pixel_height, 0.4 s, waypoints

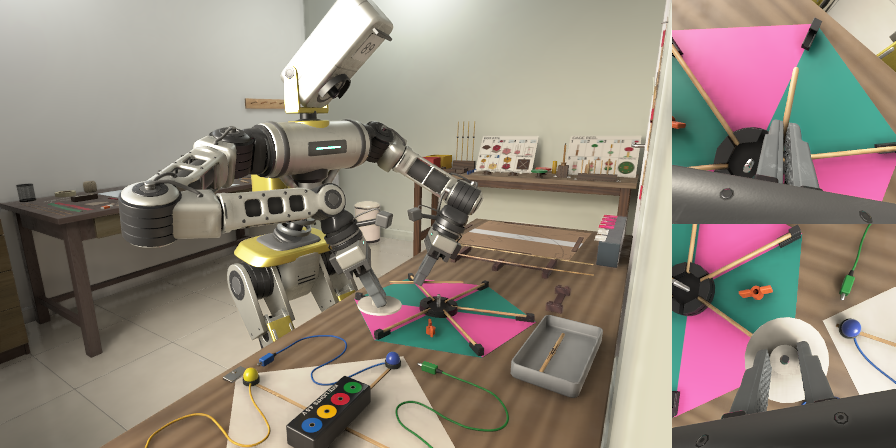R 72 325 737, 47 88 -4, -8 0 -100, 27. L 181 356 898, -45 89 2, 13 4 99, 4. Base. Camera 419, -1 24 97, 100 3 0

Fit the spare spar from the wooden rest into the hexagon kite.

R378295095500501500492 L392279061505524501496 B500500499
